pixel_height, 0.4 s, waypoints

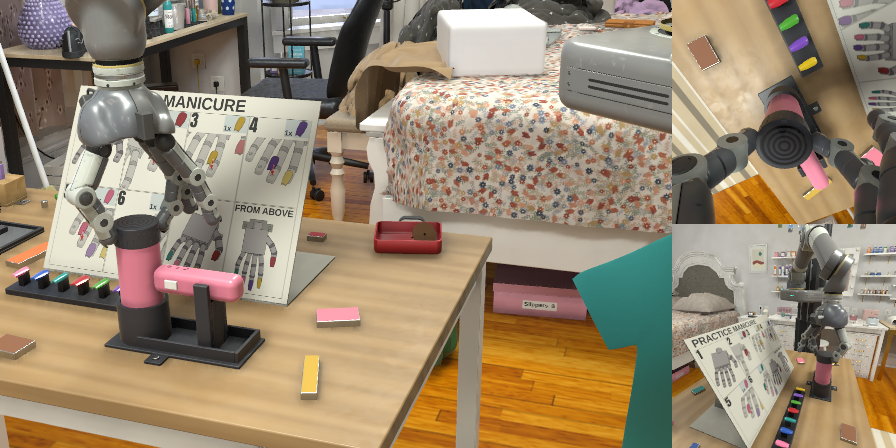R -263 393 1071, 0 100 0, 78 0 62, 51, tips 0 -38 175, 30 95 176, 0 37 178, -30 95 177. Base. Camera 558, -1 35 94, 100 2 0

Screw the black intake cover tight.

R134221165500512500485t500526492i500500500m500461486r500500500 B500500500
